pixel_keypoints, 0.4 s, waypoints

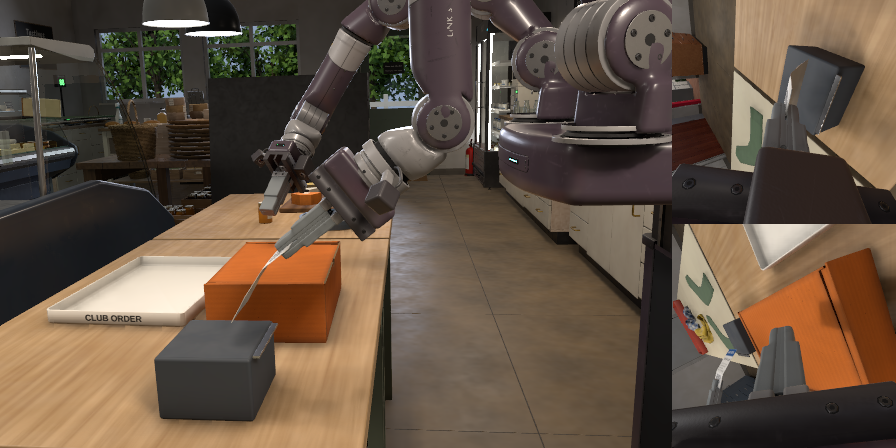R -119 -30 1101, -30 80 -52, 31 59 74, 0. L -55 24 717, -76 61 21, 64 77 9, 0. Base. Camera 351, -3 -98 -21

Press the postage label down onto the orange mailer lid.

R456400501430468499436480503 L524388686461475680454462680 B500500500
